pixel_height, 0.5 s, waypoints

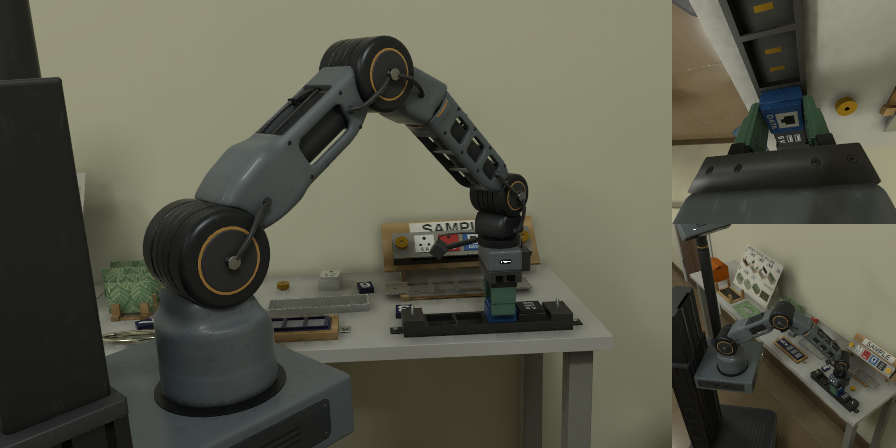R 251 413 1063, 0 100 0, 3 0 100, 44. Base. Camera 458, -2 24 97, 100 6 0

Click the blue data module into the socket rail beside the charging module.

R498304038500500500491 B500500500
